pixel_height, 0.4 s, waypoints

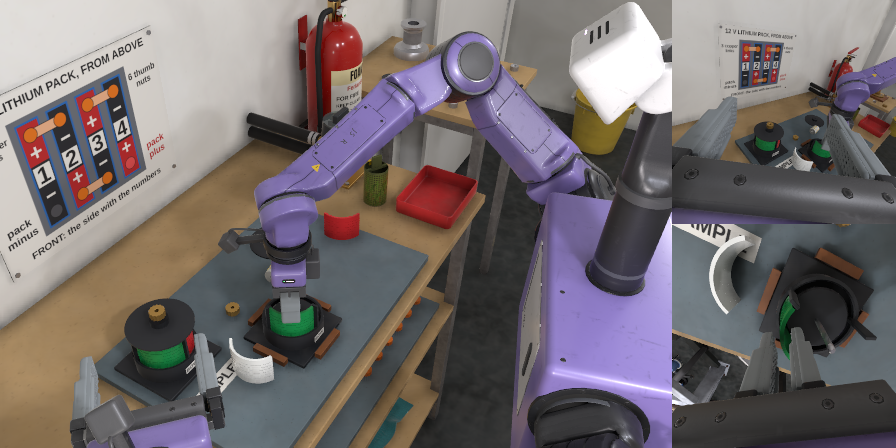R -71 738 697, -1 100 -1, -7 1 100, 17. L -180 484 387, -28 7 96, 96 0 28, 94. Base. Camera 849, 0 63 78, 100 0 0

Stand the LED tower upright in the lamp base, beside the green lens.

R288276168484476509529 L146363365 B500500500
